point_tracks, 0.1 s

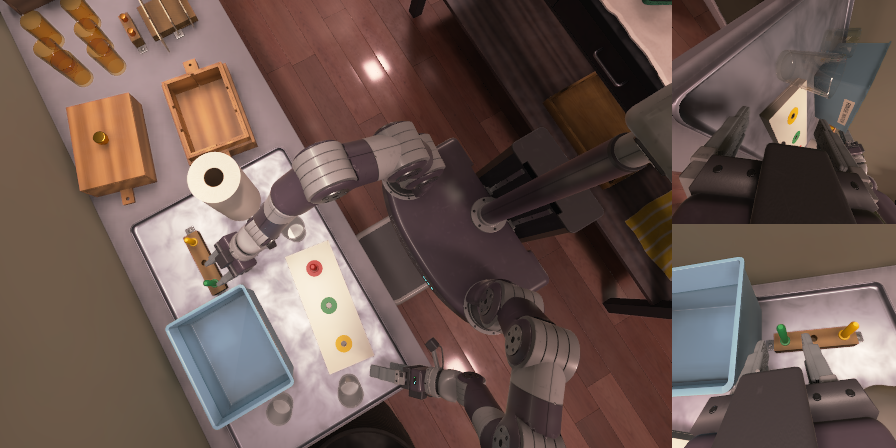R -304 122 979, -64 50 58, -55 -83 11, 49. L 128 383 1002, -80 2 60, -59 -23 -78, 94. Base. Camera 1123, 1 -16 -99
0: (239.5, 249.0, 0.909)
1: (223.3, 281.9, 0.975)
2: (209.4, 259.2, 0.983)
10: (427.2, 378.9, 0.931)
11: (372.9, 370.5, 0.958)
12: (394.1, 367.4, 1.047)
base: (0.000, 0.000, 0.000)

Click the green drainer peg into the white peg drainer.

0: (232.1, 256.3, 0.929)
1: (217.2, 289.1, 0.993)
2: (203.1, 267.2, 1.001)
10: (427.3, 378.9, 0.931)
11: (372.9, 370.4, 0.958)
12: (394.2, 367.4, 1.047)
